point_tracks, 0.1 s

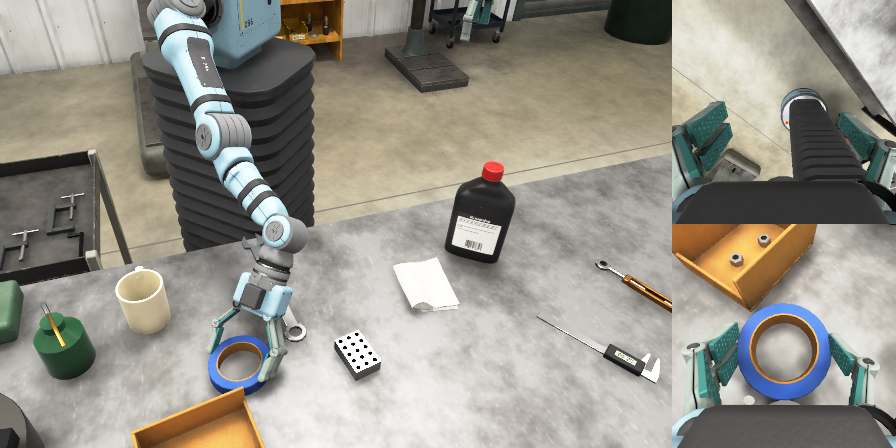R -166 234 888, -34 94 -2, -89 -31 33, 100. L 322 -457 1235, -3 76 65, -44 58 -69, 120. Camera 786, 3 -76 -65
0: (262.1, 294.0, 0.890)
1: (267.6, 374.7, 0.868)
2: (209.6, 346.5, 0.908)
10: (481.6, -23.4, 1.156)
11: (463.0, 40.4, 1.187)
12: (478.2, 21.3, 1.283)

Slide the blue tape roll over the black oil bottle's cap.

0: (262.6, 291.8, 0.887)
1: (265.5, 371.6, 0.867)
2: (211.7, 345.3, 0.903)
10: (481.7, -23.4, 1.156)
11: (463.0, 40.5, 1.186)
12: (478.2, 21.4, 1.283)
